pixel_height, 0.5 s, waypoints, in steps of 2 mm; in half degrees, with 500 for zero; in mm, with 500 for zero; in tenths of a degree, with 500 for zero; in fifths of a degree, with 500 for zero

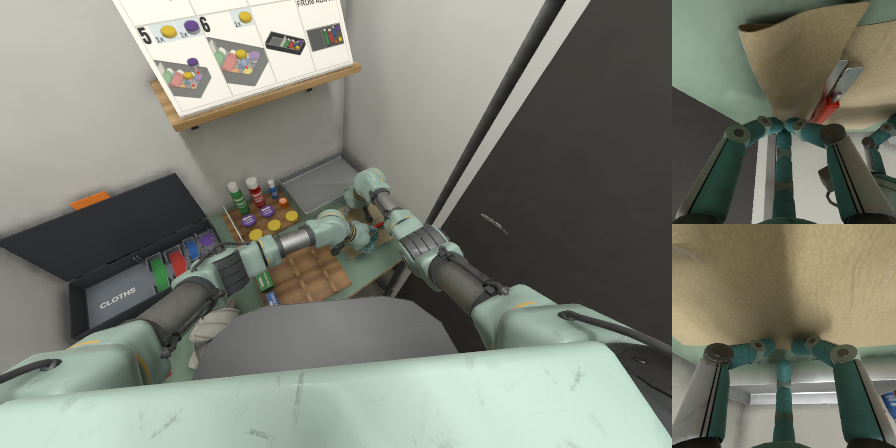R 56 714 586, -19 91 38, -98 -21 1, 20, tips 0 -19 144, 15 9 143, -15 9 143. L 123 695 416, 58 77 29, -73 32 60, 3, tips 0 10 147, 7 -5 146, -9 -5 147. Base. Head -5 55. Camera 1532, 0 82 57, 100 0 0

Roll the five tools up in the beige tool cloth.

R350205408500500500494t500501502i498499502m502499502 L370240418500500500503t500500500i504501502m500500500 B500500500
